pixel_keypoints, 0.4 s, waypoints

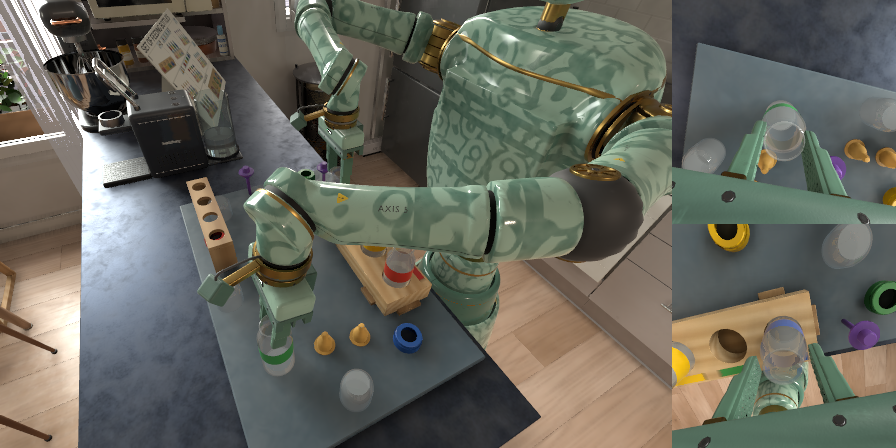R 5 -112 756, -3 72 69, -46 -62 63, 50. L -90 146 491, -19 77 61, -46 -62 63, 37. Base. Camera 572, 3 -72 -69

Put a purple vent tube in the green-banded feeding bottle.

R488305453494401456481376460 L441503388427588400438627411 B500500500
